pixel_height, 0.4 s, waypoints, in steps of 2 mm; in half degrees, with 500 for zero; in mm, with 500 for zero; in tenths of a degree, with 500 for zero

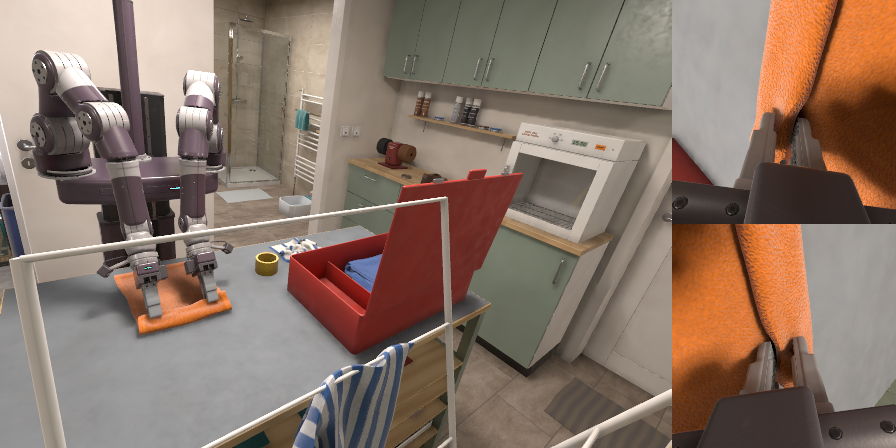R -383 594 710, 39 77 -51, 47 -64 -61, 18. L -270 593 795, 40 77 -51, -47 64 60, 18. Base. Camera 1462, 5 38 92, 99 -13 0

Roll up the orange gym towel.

R152309435502500502500 L209295435502500502500 B500500500
